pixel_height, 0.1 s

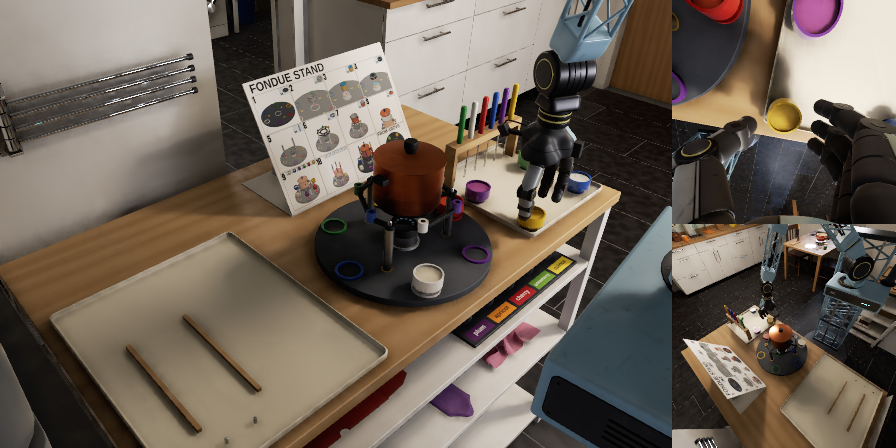R 419 653 1031, 2 100 2, 60 -3 80, 74, tips 0 -49 176, 30 47 178, 0 48 178, -30 47 178. Camera 727, 0 57 82, 100 0 0

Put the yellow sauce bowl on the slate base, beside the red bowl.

R533201066500500500501t500500500i500500500m500500500r500500500
